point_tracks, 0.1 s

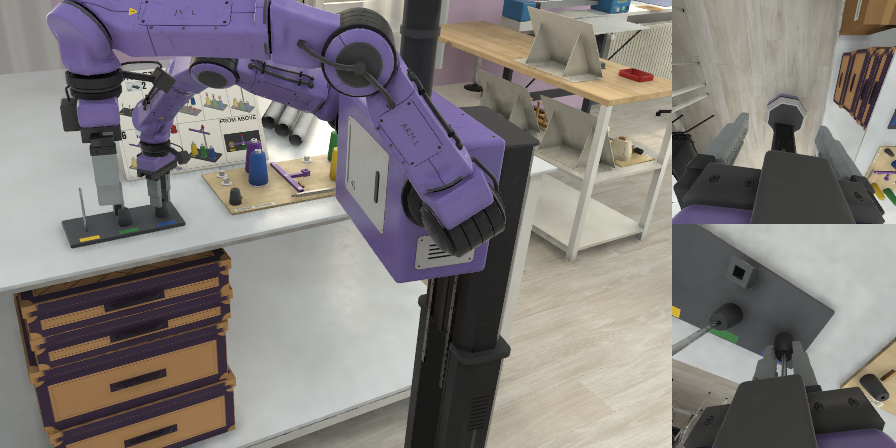R -430 -61 1651, -4 88 47, 36 -42 83, 24. L -314 -62 931, -4 88 48, -31 -46 83, 94. Base. Camera 1689, 4 -88 -48
0: (155.1, 152.3, 1.595)
1: (153.9, 201.6, 1.632)
2: (164.4, 194.5, 1.669)
10: (96.1, 94.1, 0.874)
11: (106.3, 162.3, 0.979)
12: (108.6, 196.2, 0.884)
base: (0.000, 0.000, 0.000)

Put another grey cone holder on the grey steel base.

0: (155.3, 154.1, 1.597)
1: (156.9, 201.3, 1.644)
2: (161.8, 198.0, 1.661)
10: (96.3, 94.2, 0.874)
11: (106.4, 162.4, 0.979)
12: (108.8, 196.3, 0.884)
